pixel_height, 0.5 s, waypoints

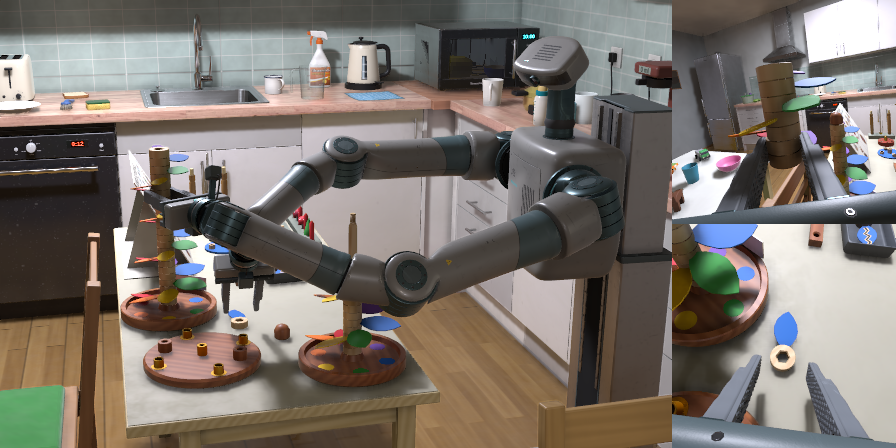R -219 804 2039, -12 84 53, 98 0 22, 58. L -353 489 1841, -61 -1 79, 79 0 61, 39. Base. Camera 868, 0 29 96, 100 0 0

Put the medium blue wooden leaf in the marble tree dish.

R238317020500499500500 L159194379500500500488 B500500500
